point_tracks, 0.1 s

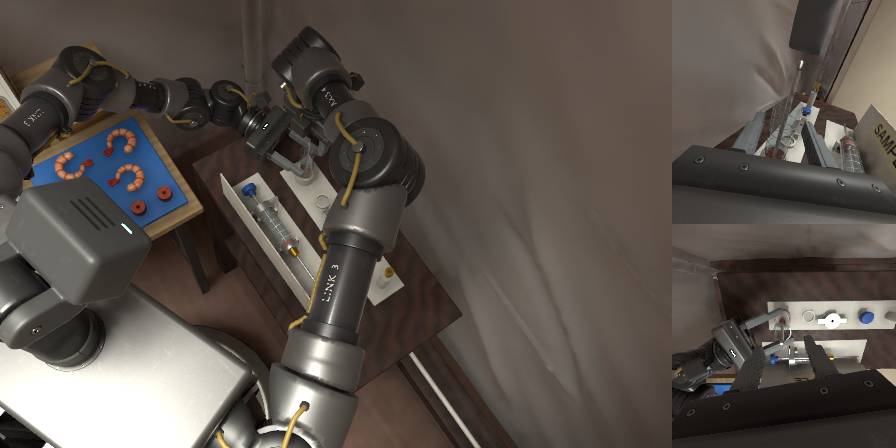R -49 -164 1194, -10 35 93, 73 66 -17, 54. L -61 -132 1285, 82 57 -1, -54 77 -35, 52. Base. Camera 1248, 10 -35 -93
0: (314.2, 105.0, 1.083)
1: (295.9, 125.5, 1.201)
2: (323.9, 150.2, 1.188)
10: (258.3, 126.7, 1.287)
11: (296.0, 172.3, 1.273)
12: (315.2, 146.9, 1.298)
base: (0.000, 0.000, 0.000)

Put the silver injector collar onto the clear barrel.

0: (321.6, 111.2, 1.070)
1: (299.6, 133.8, 1.185)
2: (333.6, 153.6, 1.178)
10: (258.5, 126.7, 1.287)
11: (296.1, 172.4, 1.273)
12: (315.4, 147.0, 1.298)
